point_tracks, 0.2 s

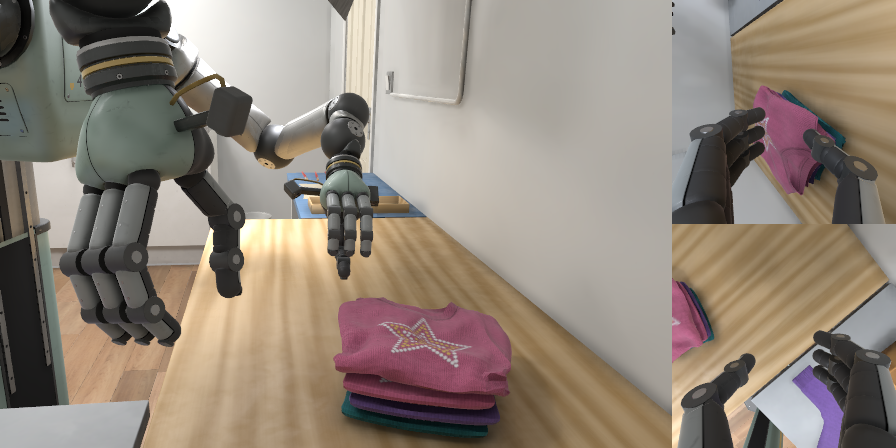R -107 52 373, 20 97 14, -49 23 -84, 66, tips 0 -43 145, 23 42 147, 0 41 146, -23 42 147. L 15 48 756, 1 82 -58, -10 58 81, 44, tips 0 32 145, 23 -30 147, 0 -30 147, -23 -30 147. Base. Camera 398, 3 -96 -27
0: (143.4, 129.4, 0.356)
1: (226.3, 276.7, 0.410)
2: (137.9, 318.6, 0.337)
3: (0.000, -0.043, 0.145)
4: (0.023, 0.042, 0.147)
5: (0.000, 0.041, 0.146)
6: (-0.023, 0.042, 0.147)
10: (343.6, 191.5, 0.826)
11: (343.1, 267.1, 0.782)
12: (348.3, 244.0, 0.730)
13: (0.000, 0.032, 0.145)
14: (0.023, -0.030, 0.147)
15: (0.000, -0.030, 0.147)
16: (-0.023, -0.030, 0.147)
base: (0.000, 0.000, 0.000)

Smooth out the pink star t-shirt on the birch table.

0: (143.4, 130.0, 0.356)
1: (226.5, 277.1, 0.410)
2: (137.5, 319.4, 0.337)
10: (345.7, 194.9, 0.858)
11: (349.0, 267.9, 0.816)
12: (354.9, 246.1, 0.764)
13: (0.000, 0.031, 0.145)
